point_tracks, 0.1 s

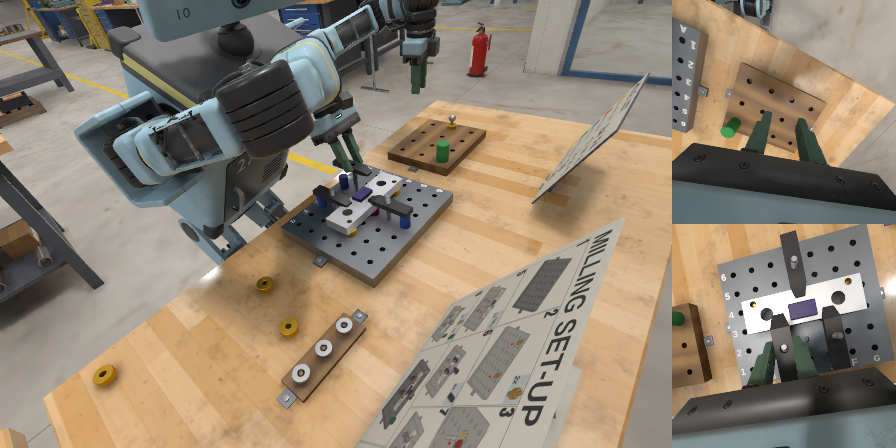R 37 -137 755, 44 82 36, -65 57 -50, 25. L 218 -364 886, 14 74 66, 49 -63 60, 34. Base. Camera 508, -15 -74 -65
0: (327.8, 111.9, 0.711)
1: (357.8, 157.5, 0.766)
2: (345.1, 167.1, 0.744)
10: (418.9, 34.5, 0.807)
11: (421.0, 81.1, 0.902)
12: (414.1, 88.9, 0.870)
base: (0.000, 0.000, 0.000)

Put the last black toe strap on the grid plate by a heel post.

0: (328.1, 112.8, 0.713)
1: (356.8, 159.3, 0.765)
2: (347.1, 166.6, 0.748)
